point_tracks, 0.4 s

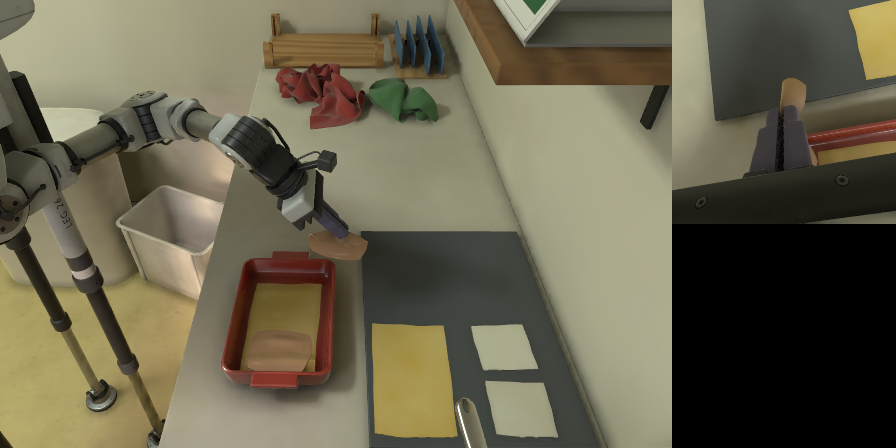R 7 9 925, 63 59 50, -1 65 -76, 3. Base. Camera 1604, 0 -76 -65
0: (292.9, 184.5, 0.865)
1: (339.1, 223.6, 0.934)
2: (339.1, 232.4, 0.916)
base: (0.000, 0.000, 0.000)

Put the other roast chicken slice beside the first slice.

0: (242.2, 191.3, 0.852)
1: (291.9, 231.3, 0.922)
2: (290.7, 240.9, 0.903)
